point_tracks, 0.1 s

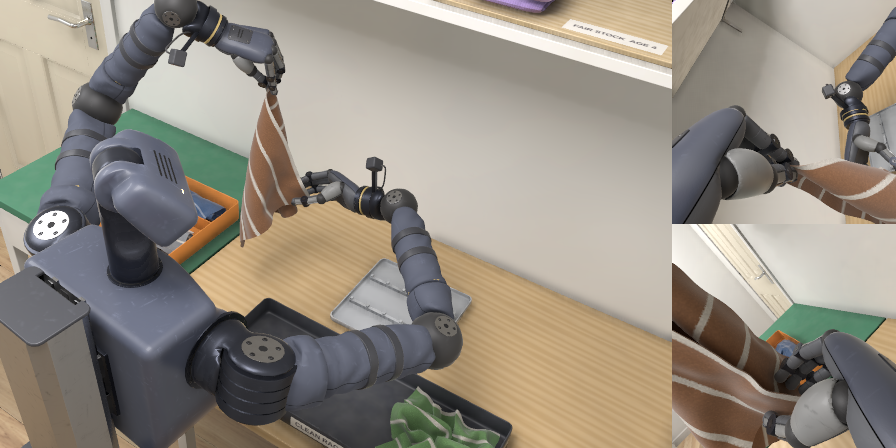R -80 -62 1532, -97 24 6, -11 -62 78, 31, tips 15 24 125, 21 70 125, 4 70 126, -12 70 122, -27 72 110. L -124 -257 1385, 27 55 79, -95 3 31, 0, tips 15 -46 125, 21 -55 127, 3 -46 124, -12 -47 122, -28 -49 109. Camera 1183, 5 -78 -62
0: (352.7, 178.8, 1.525)
1: (297.1, 200.5, 1.513)
2: (295.5, 186.0, 1.552)
3: (0.015, 0.024, 0.125)
4: (0.021, 0.070, 0.125)
5: (0.004, 0.070, 0.126)
6: (-0.012, 0.070, 0.122)
7: (-0.027, 0.072, 0.110)
10: (244.9, 37.3, 1.291)
11: (263.6, 85.7, 1.389)
12: (273.5, 84.8, 1.382)
13: (0.015, -0.046, 0.125)
14: (0.021, -0.055, 0.127)
15: (0.003, -0.046, 0.124)
16: (-0.012, -0.047, 0.122)
17: (-0.028, -0.049, 0.109)

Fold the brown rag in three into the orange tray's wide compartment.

0: (352.7, 178.8, 1.525)
1: (297.2, 200.5, 1.513)
2: (295.5, 186.0, 1.552)
10: (244.9, 37.3, 1.290)
11: (263.5, 85.7, 1.388)
12: (273.5, 84.8, 1.382)
13: (0.020, -0.080, 0.107)
14: (0.019, -0.031, 0.116)
15: (0.005, -0.039, 0.120)
